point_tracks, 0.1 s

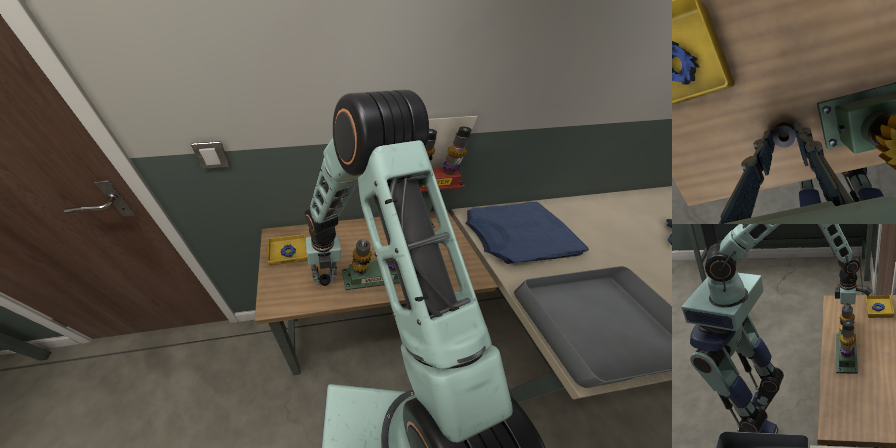R -38 178 834, 0 69 72, 99 -11 11, 35. Base. Camera 750, 0 -69 -72
0: (322.6, 255.0, 0.747)
1: (315.5, 277.6, 0.831)
2: (331.8, 275.5, 0.836)
base: (0.000, 0.000, 0.000)

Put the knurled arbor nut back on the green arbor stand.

0: (322.4, 252.2, 0.737)
1: (320.5, 274.6, 0.822)
2: (326.6, 273.8, 0.825)
